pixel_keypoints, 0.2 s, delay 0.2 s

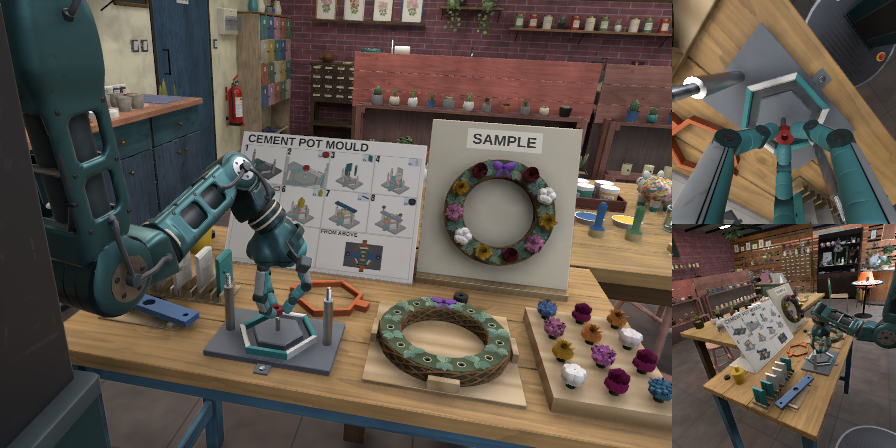R -103 142 839, -4 93 37, -100 -1 -7, 17, tips 0 -16 152, 15 9 152, -15 9 152. Base. Camera 520, 4 -93 -37

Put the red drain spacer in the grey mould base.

R440529502447623501434623502t500508497i490494495m510493495
